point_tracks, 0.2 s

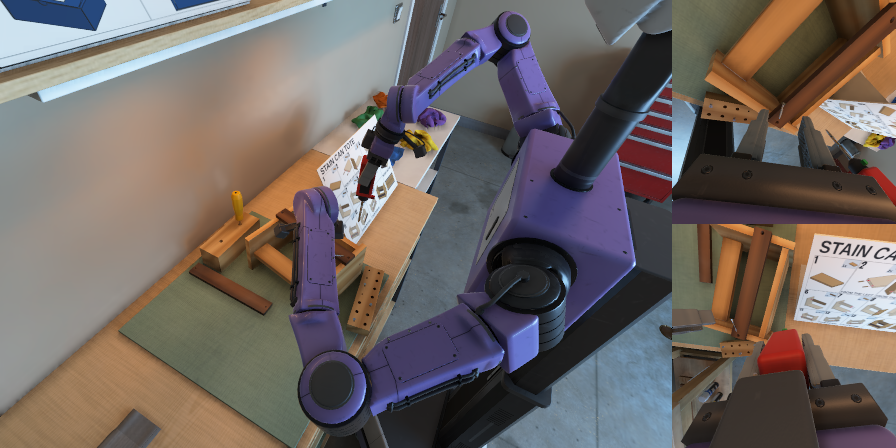R 77 -130 917, -34 63 69, 20 -67 71, 46. L -20 51 875, 9 39 91, 3 -92 39, 40. Base. Camera 874, 9 -71 -70
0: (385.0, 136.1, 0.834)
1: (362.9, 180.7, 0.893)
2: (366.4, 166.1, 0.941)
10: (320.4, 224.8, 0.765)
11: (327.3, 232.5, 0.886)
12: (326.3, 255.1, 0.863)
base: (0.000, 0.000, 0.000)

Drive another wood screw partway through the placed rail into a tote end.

0: (385.2, 135.6, 0.833)
1: (363.4, 179.1, 0.896)
2: (366.3, 166.8, 0.936)
10: (325.7, 229.9, 0.783)
11: (329.1, 234.8, 0.906)
12: (325.1, 257.0, 0.885)
